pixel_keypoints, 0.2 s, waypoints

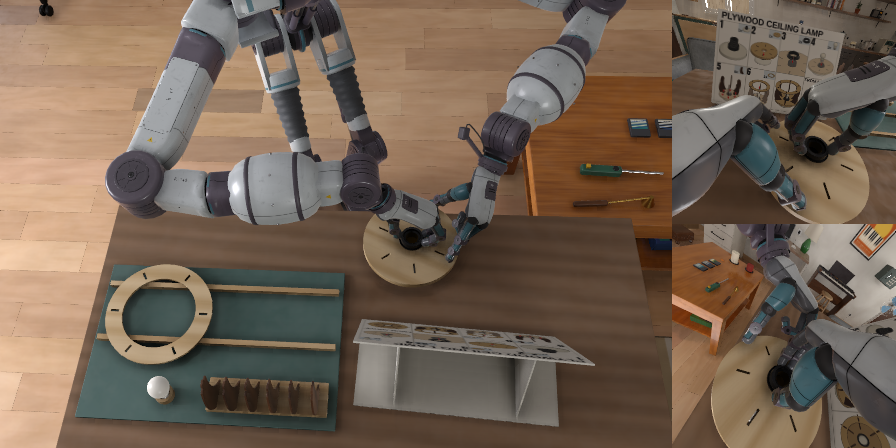R 174 23 1500, 4 51 86, 98 13 -13, 42, tips 21 25 153, 33 86 154, 10 89 154. L 243 11 1509, -60 51 62, -20 -84 51, 85, tips 22 13 152, 22 -130 153, 8 -54 93. Base. Camera 1394, -4 -51 -86

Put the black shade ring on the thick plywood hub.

R580473500569505504583525497t502514498i500496499m500491497 L644465500599480499612534501t500500500i500500500m500500500
